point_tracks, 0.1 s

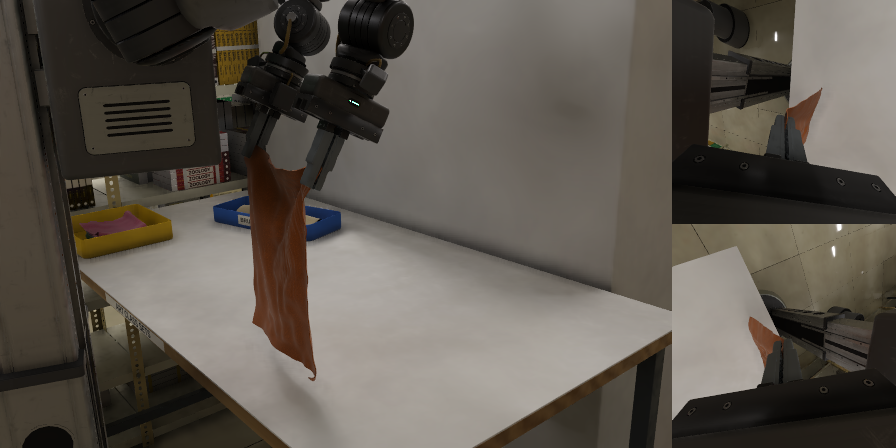R -29 -58 845, -38 92 5, -80 -30 -52, 2. L -133 -116 1048, -39 92 7, 81 31 49, 2. Base. Camera 514, -4 -96 -29
0: (348.2, 90.3, 0.839)
1: (319.2, 180.8, 0.851)
2: (305.2, 175.0, 0.840)
10: (280.0, 79.4, 1.039)
11: (256.9, 152.6, 1.053)
12: (244.7, 147.5, 1.042)
base: (0.000, 0.000, 0.000)

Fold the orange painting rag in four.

0: (354.9, 95.0, 0.844)
1: (325.7, 184.7, 0.857)
2: (313.0, 179.7, 0.847)
10: (286.0, 84.1, 1.047)
11: (262.6, 156.6, 1.060)
12: (251.5, 152.0, 1.050)
